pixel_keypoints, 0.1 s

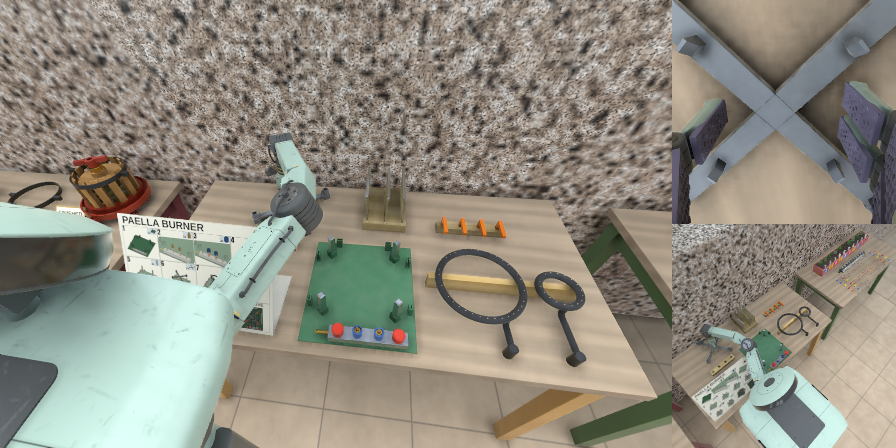R -165 -84 1137, 3 70 72, 32 -69 65, 82. Base. Camera 785, -3 -70 -72

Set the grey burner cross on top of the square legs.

R451430503452475516459459492 B500500500
